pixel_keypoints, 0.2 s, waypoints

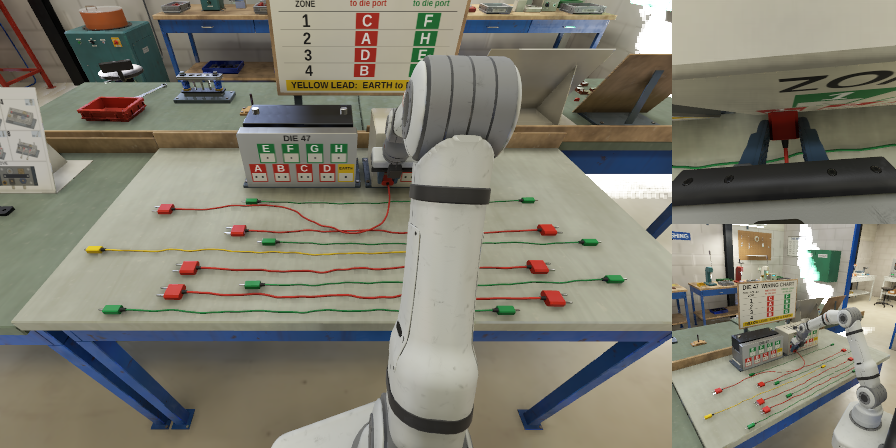R 147 -129 872, 0 37 93, 100 0 0, 33. Base. Camera 550, 0 -74 -68

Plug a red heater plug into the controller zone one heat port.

R558395497540431498561431498 B500500500
